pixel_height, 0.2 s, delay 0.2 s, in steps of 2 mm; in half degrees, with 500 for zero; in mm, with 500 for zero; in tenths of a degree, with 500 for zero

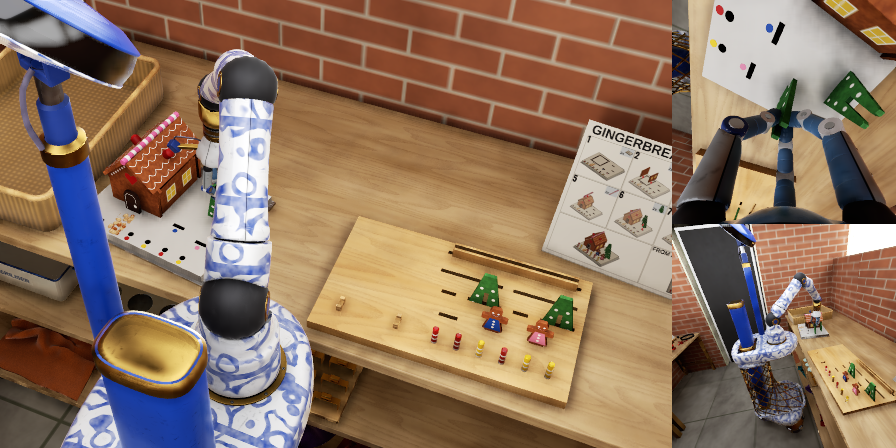R -203 1295 1342, -3 100 -7, 50 8 87, 3, tips 0 -11 147, 6 6 145, -6 6 145. Base. Camera 2216, 2 72 70, 100 -3 0

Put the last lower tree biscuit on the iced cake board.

R219194455500500500497t500506497i496496497m504496497 B500500500
